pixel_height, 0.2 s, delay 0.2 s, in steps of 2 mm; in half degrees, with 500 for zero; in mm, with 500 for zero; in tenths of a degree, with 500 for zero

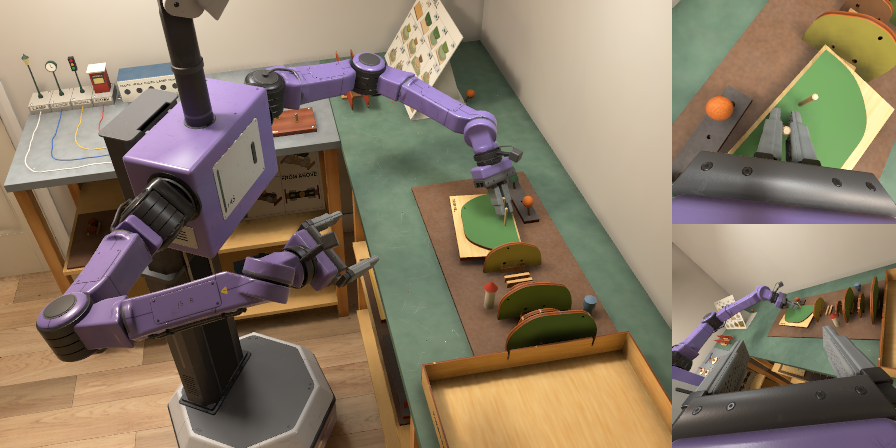R -22 828 876, 63 31 71, 59 40 -70, 94. L 355 1142 1300, 27 82 -51, -86 -3 -51, 12. Base. Camera 2053, -4 67 74, 100 6 0

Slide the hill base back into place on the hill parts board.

R350240612500500500500 L490201459504487500488 B500500500
